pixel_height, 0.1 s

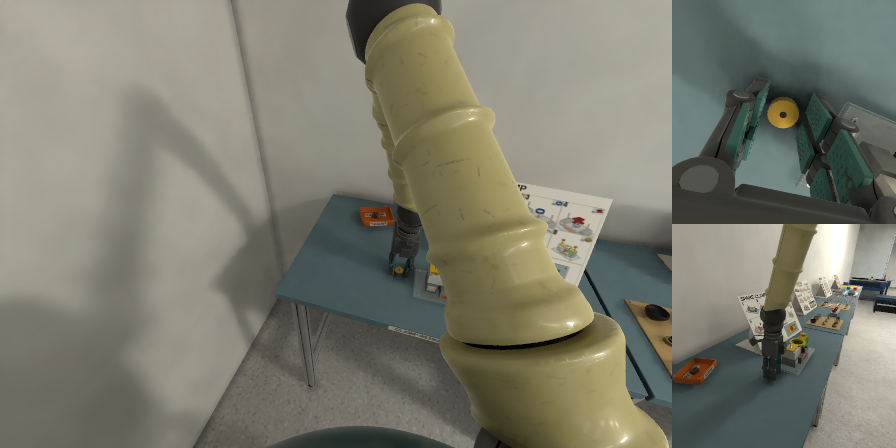R 211 671 598, 0 100 0, 98 0 -20, 38. Base. Camera 697, 0 63 78, 100 0 0

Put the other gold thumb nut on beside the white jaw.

R399268021501500500500 B500500500
